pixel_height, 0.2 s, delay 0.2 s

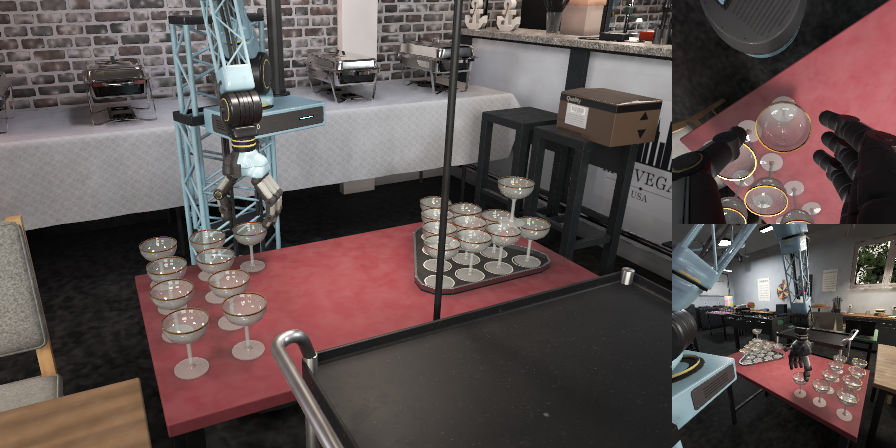R -231 539 1348, 0 100 0, 98 0 -20, 102, tips 0 -63 176, 30 54 178, 0 62 179, -30 54 178. Base. Camera 689, 0 39 92, 100 1 0

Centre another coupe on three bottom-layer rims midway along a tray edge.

R249226117500500500499t500500500i500500500m500500500r500500500 B500500500
